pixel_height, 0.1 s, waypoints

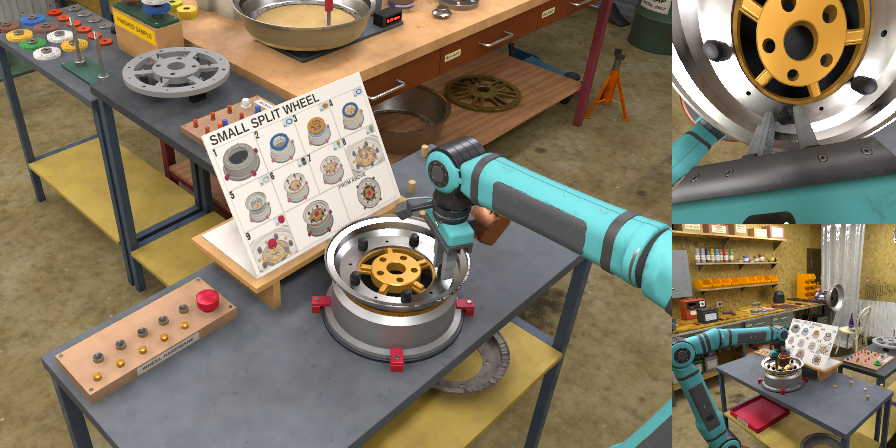R 214 882 1039, 0 100 0, -27 0 96, 27. Base. Camera 986, 1 60 80, 100 -2 0

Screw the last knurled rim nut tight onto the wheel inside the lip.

R442266103500501500501 B500500500
